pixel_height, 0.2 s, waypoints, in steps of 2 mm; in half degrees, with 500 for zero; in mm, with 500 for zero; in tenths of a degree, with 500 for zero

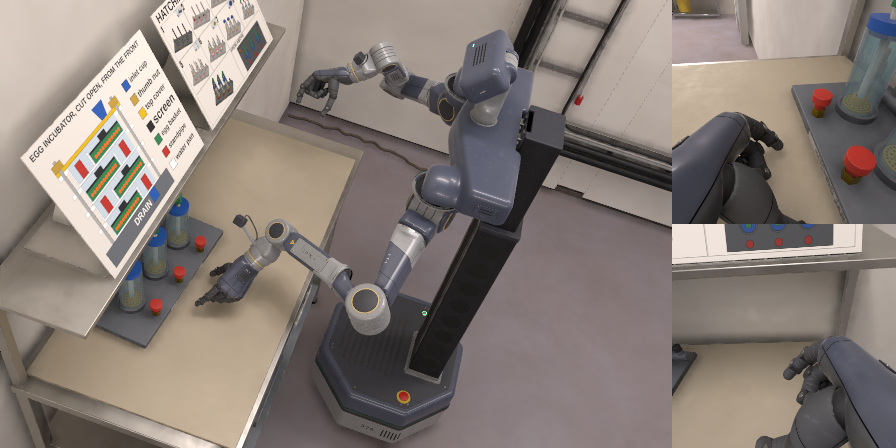R 145 1231 1498, -35 76 -54, -85 -1 53, 42, tips 15 7 125, 15 87 125, 6 43 74, -10 40 66, -22 39 59. L -77 1447 1007, -62 77 15, 26 2 97, 57, tips 15 3 124, 15 -94 126, 7 -44 74, -10 -40 65, -22 -40 59. Base. Camera 2344, 13 75 65, 99 -17 0

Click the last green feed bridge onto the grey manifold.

R311105557500500500499t500500500i500500500m500501499r500500499l500500500 L217285462500500500499t500499500i500500500m500500500r500500501l500500500 B500500501
